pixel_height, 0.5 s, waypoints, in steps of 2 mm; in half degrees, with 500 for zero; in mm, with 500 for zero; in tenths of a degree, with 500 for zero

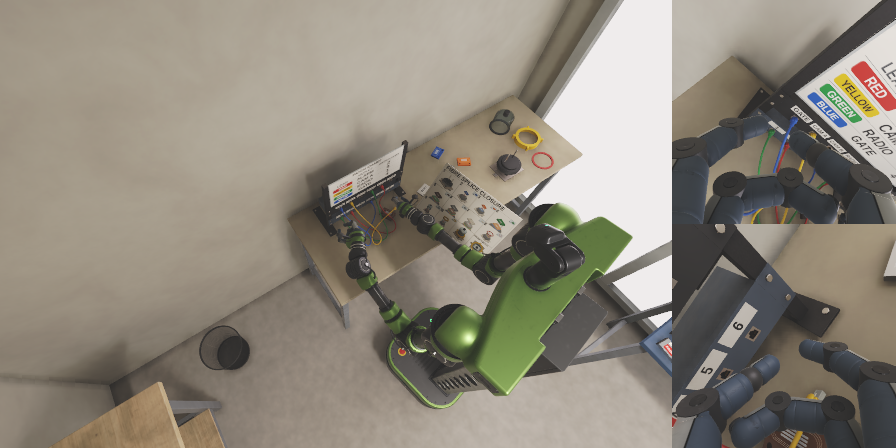R 247 1622 943, -20 56 81, 85 51 -15, 0, tips 0 -12 145, 12 21 147, -12 -22 98. L -28 1401 678, -40 55 74, 51 -53 67, 0, tips 0 13 146, 12 -21 146, -12 22 97. Base. Camera 2552, -4 89 45, 100 5 0

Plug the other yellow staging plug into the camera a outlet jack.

R396199461489518498500t500500500i500500500m500500499 L343227576t500500500i500499500m500500500 B500500500
